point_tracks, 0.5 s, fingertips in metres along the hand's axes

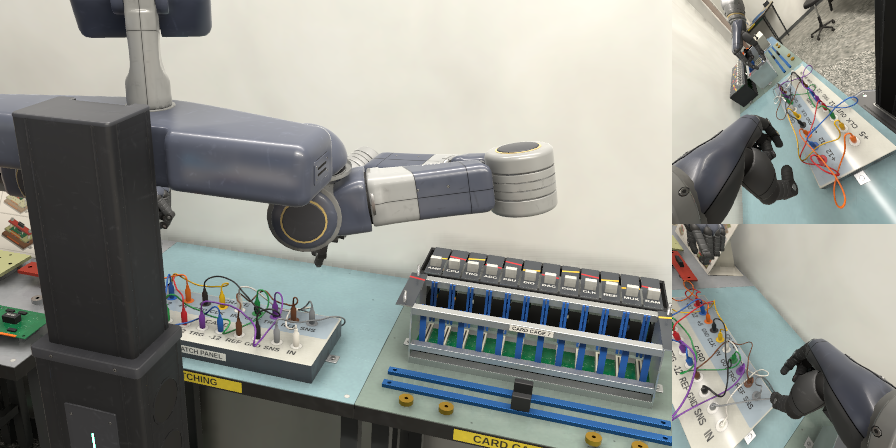R -35 57 1382, -19 91 36, -17 -39 91, 17, tips 15 24 124, 15 70 126, 7 43 74, -10 40 66, -22 39 60. L -384 10 1516, -1 92 39, -95 -13 28, 17, tips 17 -25 106, 17 -70 108, 7 -43 74, -10 -40 66, -21 -39 60. Base. Camera 787, 1 -92 -39
0: (328.2, 194.2, 1.339)
1: (317.6, 257.5, 1.365)
2: (314.8, 249.1, 1.398)
3 thumb: (0.015, 0.024, 0.124)
4 index: (0.015, 0.070, 0.126)
5 middle: (0.007, 0.043, 0.074)
6 ring: (-0.010, 0.040, 0.066)
7 little: (-0.022, 0.039, 0.060)
10: (144.3, 172.9, 1.469)
11: (141.8, 226.7, 1.521)
12: (157.4, 229.1, 1.511)
13 thumb: (0.017, -0.025, 0.106)
14 index: (0.017, -0.070, 0.108)
15 middle: (0.007, -0.043, 0.074)
16 ring: (-0.010, -0.040, 0.066)
17 little: (-0.021, -0.039, 0.060)
base: (0.000, 0.000, 0.000)

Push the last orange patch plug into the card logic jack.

0: (329.9, 194.3, 1.338)
1: (320.0, 257.6, 1.365)
2: (317.1, 249.2, 1.398)
10: (144.2, 173.0, 1.470)
11: (141.7, 226.8, 1.522)
12: (157.4, 229.2, 1.511)
13 thumb: (0.016, -0.025, 0.106)
16 ring: (-0.010, -0.040, 0.065)
